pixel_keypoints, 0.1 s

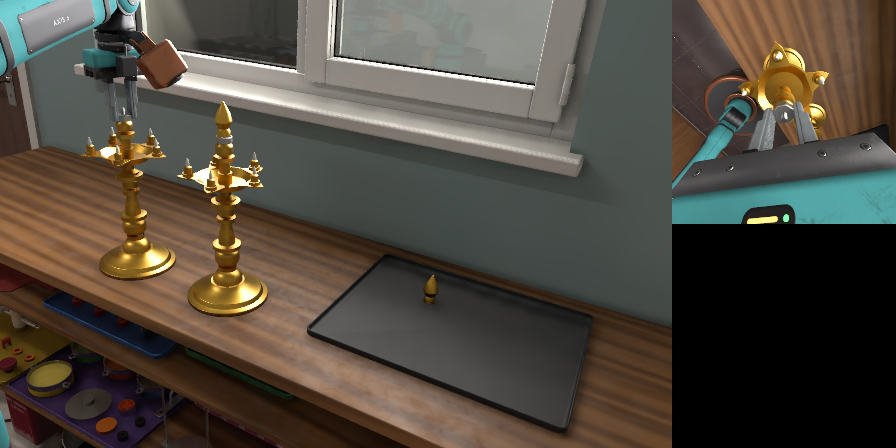R -417 -217 1091, -6 90 42, 68 -27 68, 27. Base. Camera 622, 6 -90 -42

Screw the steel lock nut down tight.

R281239499282335509293333490 B500500500
